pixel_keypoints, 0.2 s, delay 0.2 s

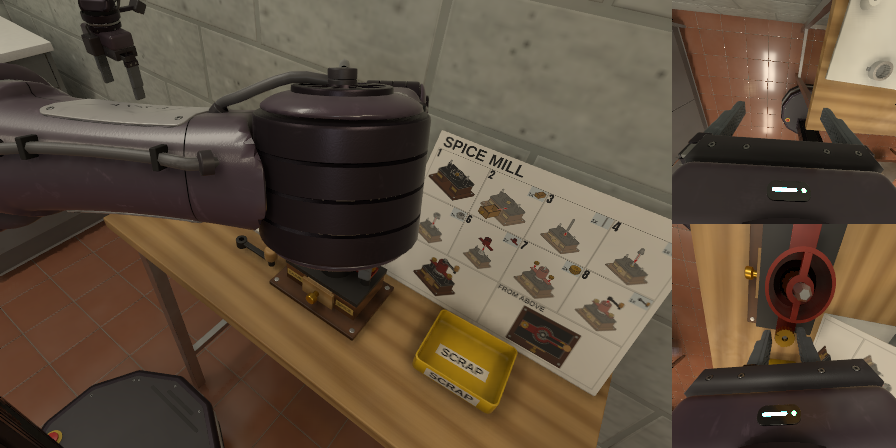R 57 68 674, -6 72 69, 36 -63 69, 35. L -477 -311 879, -7 72 69, 80 45 -39, 110. Base. Camera 625, 7 -72 -69

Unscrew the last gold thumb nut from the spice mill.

R541479502524571504539542499 L270206499305305499271279500 B500500500
